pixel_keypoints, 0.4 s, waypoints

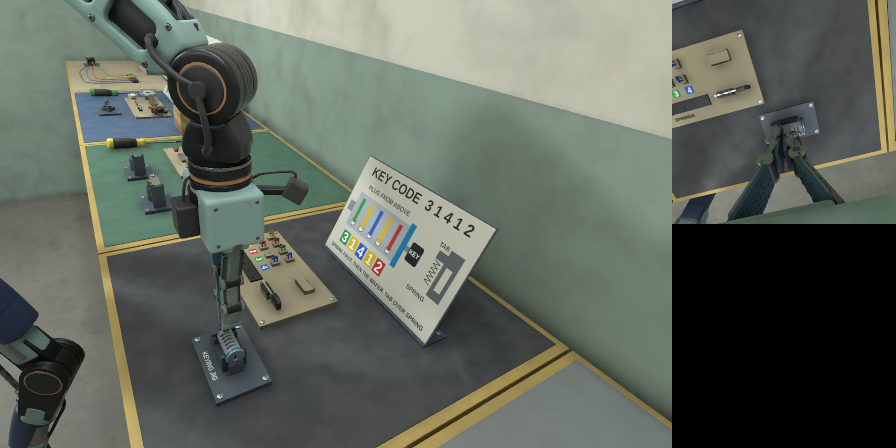R -136 112 512, -8 87 48, 52 45 -73, 1. Camera 437, 9 -87 -49

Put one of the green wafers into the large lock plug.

R389517509392630504395642511
